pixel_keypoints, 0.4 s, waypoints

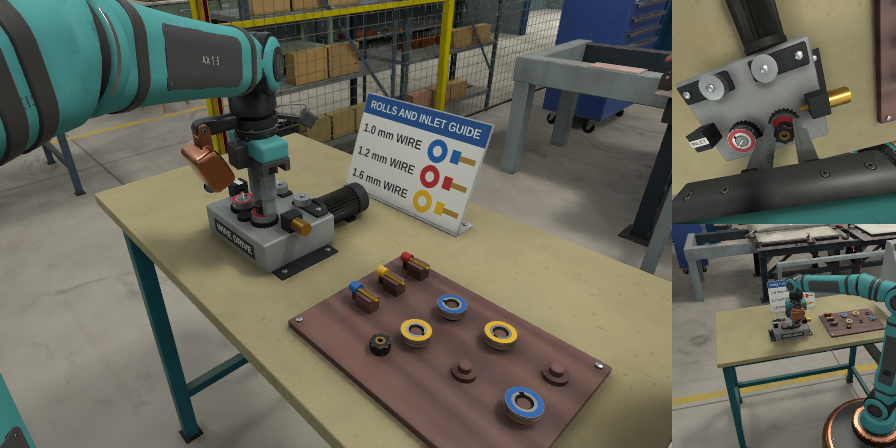R -118 -34 775, 2 86 51, 59 40 -70, 25. Camera 443, -2 -86 -51

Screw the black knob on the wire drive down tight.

R420364499431464490425472509
